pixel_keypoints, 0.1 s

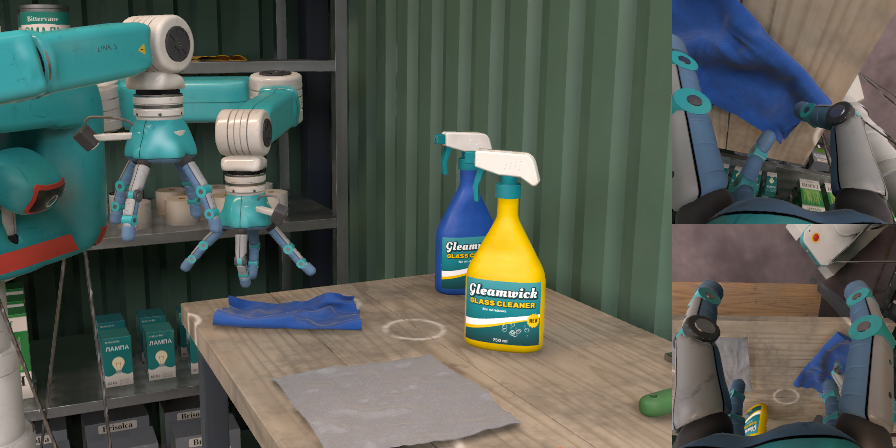R -213 -5 1015, 1 98 21, 38 -19 90, 126, tips 0 -73 123, 72 0 123, 0 72 123, -72 0 123. L -131 77 1223, 1 98 21, -12 21 -97, 28, tips 0 21 123, 94 0 111, 0 -21 123, -96 0 108. Camera 1278, -1 -98 -21

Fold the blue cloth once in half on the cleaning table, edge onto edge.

R324349500 L393475516393597516398583516t500500500i503500497m500500500r500500500
